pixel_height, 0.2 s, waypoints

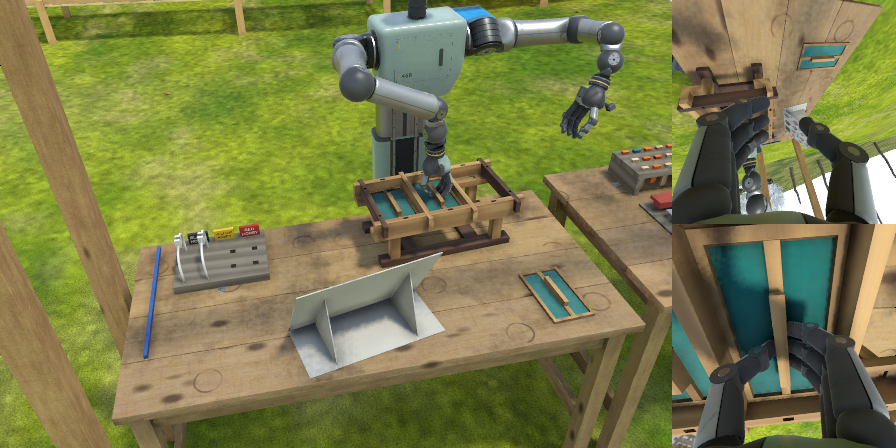R 280 1071 1633, 7 100 2, 97 -7 24, 8, tips 0 -16 144, 23 10 145, 0 10 146, -23 10 146. L 708 871 1634, -43 82 -38, 26 -29 -92, 34, tips 0 27 145, 23 -25 146, 0 -25 147, -23 -25 147. Base. Camera 1251, -3 59 81, 100 6 0

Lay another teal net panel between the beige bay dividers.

R435193172500500500492t500526487i500483491m500482491r500483492 L575131381500500500501t500500500i500500500m500500500r500500500 B500500500
